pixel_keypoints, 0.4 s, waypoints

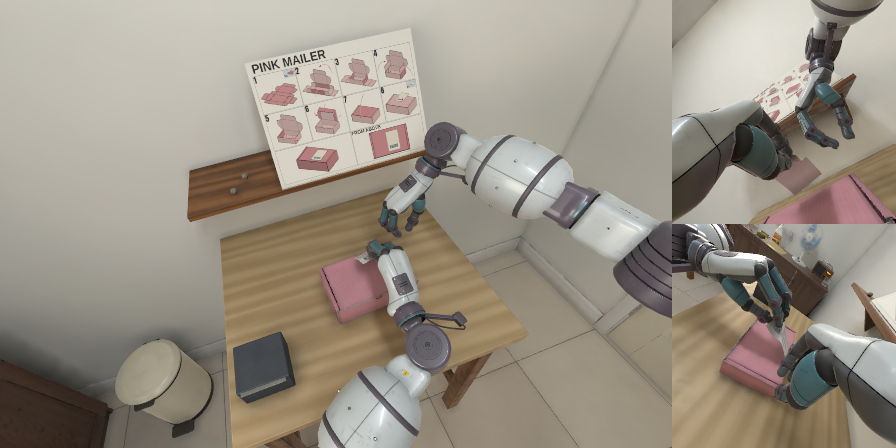R 185 11 833, 13 69 72, -94 31 -14, 14, tips 21 41 153, 30 75 154, 6 75 154. L 107 77 752, -26 -21 94, 26 92 28, 0, tips 22 -50 152, 30 -66 154, 6 -65 154. Base. Camera 1551, -11 -69 -71

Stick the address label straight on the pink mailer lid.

R567456501t500500500i500500500m500500500 L563578529543558525541548526t502494498i499505498m500502499 B500500500
